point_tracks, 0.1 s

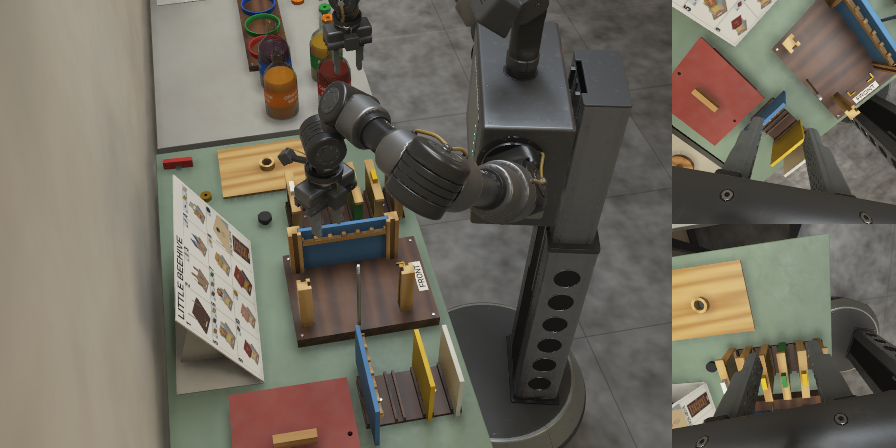R 30 -391 2129, 3 68 73, 96 -22 16, 45. L -18 -1 1640, 3 68 73, 74 -51 45, 40. Base. Camera 2382, -3 -68 -73
0: (346.1, 24.2, 2.041)
1: (334.3, 67.7, 2.124)
2: (359.6, 62.8, 2.135)
10: (323.5, 177.2, 1.552)
11: (337.4, 214.5, 1.653)
12: (314.0, 230.5, 1.626)
base: (0.000, 0.000, 0.000)

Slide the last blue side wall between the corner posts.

0: (345.3, 24.6, 2.042)
1: (333.6, 68.1, 2.125)
2: (358.9, 63.2, 2.135)
10: (322.6, 177.5, 1.553)
11: (336.7, 214.7, 1.654)
12: (313.3, 230.8, 1.627)
base: (0.023, 0.001, 0.119)
